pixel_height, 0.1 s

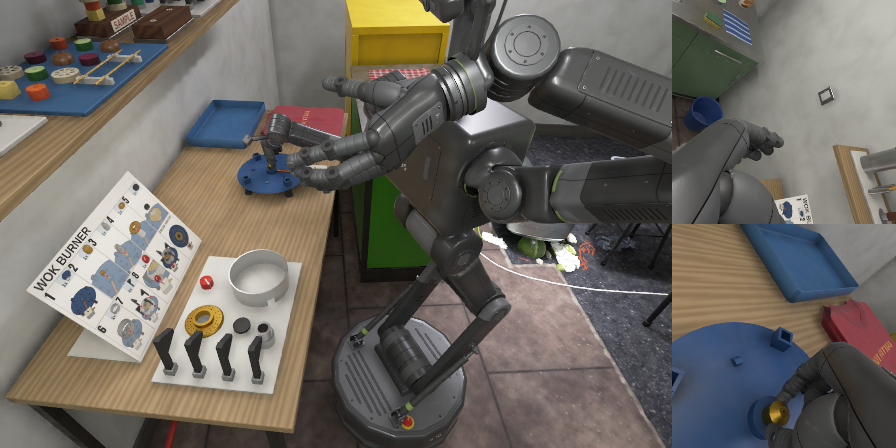R -244 821 1221, 0 100 0, -43 0 90, 9, tips 14 30 124, 16 63 125, 7 45 63, -10 43 56, -22 42 51. L -24 217 406, -92 16 37, 29 -36 88, 96, tips 15 12 123, 21 -106 124, 4 -106 125, -13 -107 122, -28 -104 102. Base. Camera 901, -1 68 74, 100 1 0

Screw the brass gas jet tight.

R270163081500496499491t503511497i501489497m500499501r500500500l501499500 L316121684500500500500 B500500500
